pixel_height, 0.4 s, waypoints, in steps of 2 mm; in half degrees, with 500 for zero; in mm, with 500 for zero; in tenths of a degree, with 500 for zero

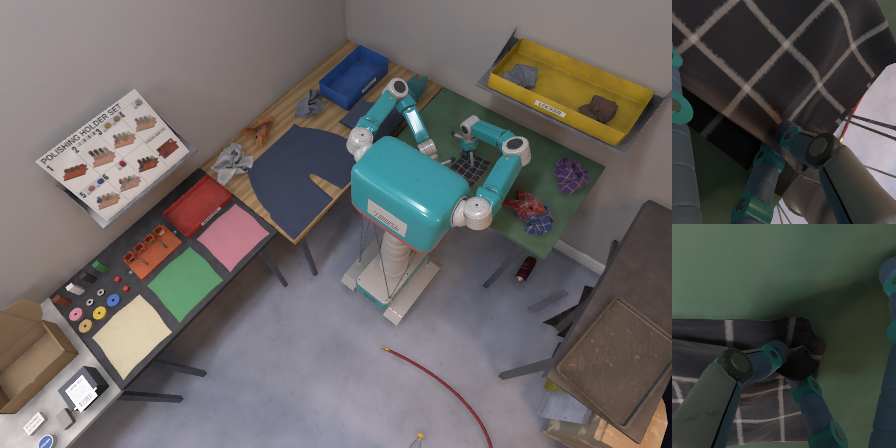R 537 1531 1138, 18 98 0, 98 -18 8, 0, tips 0 -6 124, 75 0 122, 0 6 124, -76 0 122. L 382 1531 974, 39 87 -32, 65 -50 -57, 0, tips 0 2 124, 83 0 119, 0 -6 128, -75 0 122. Base. Camera 2350, -7 89 45, 100 8 0

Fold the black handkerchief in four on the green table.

R466152410501501500500t500515491i500500500m500481488r500500500 L439181410501500501500t500485491i502500499m500526485r500500500
